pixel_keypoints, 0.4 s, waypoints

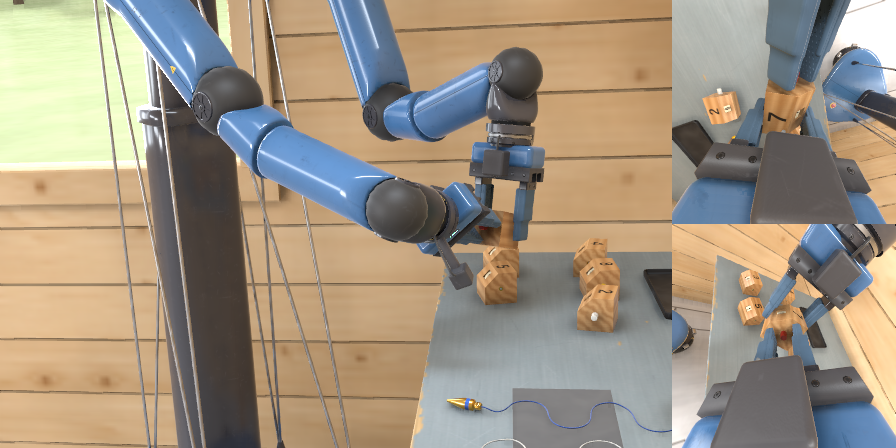R 202 3 1405, 58 9 81, 66 -64 -40, 25. L 238 8 1456, -8 99 11, -81 -13 58, 51. Camera 557, -6 -96 -27

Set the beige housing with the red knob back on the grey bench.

R599488497629517498654484496 L670383500644502498682510502
